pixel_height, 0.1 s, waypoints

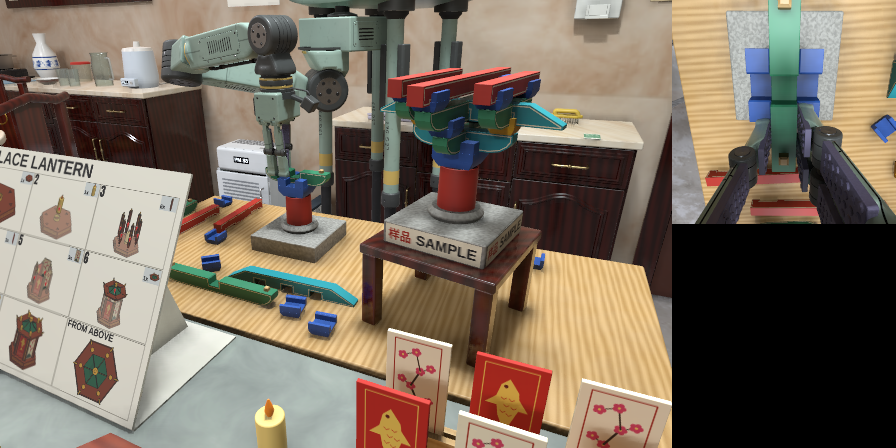R -114 255 909, 1 100 0, -43 0 -90, 19. Base. Camera 421, -1 39 92, 100 2 0

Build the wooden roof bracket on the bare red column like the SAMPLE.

R281164167501501501515 B500500500
